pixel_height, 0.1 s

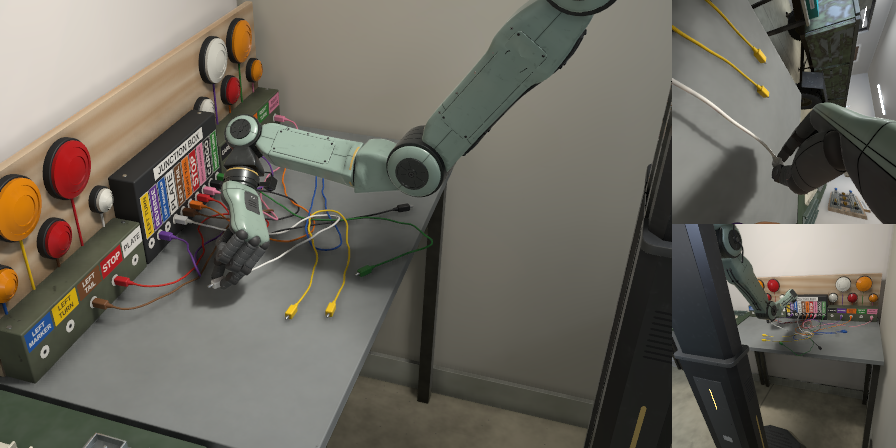R -214 819 1121, -53 77 -36, 56 0 -83, 0, tips 20 43 148, 21 70 150, 8 54 76, -13 52 67. Base. Camera 880, -1 54 84, 100 1 0

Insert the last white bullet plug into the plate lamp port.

R199281072500511500500t504518494i503483494m500499500r500499500 B500500500
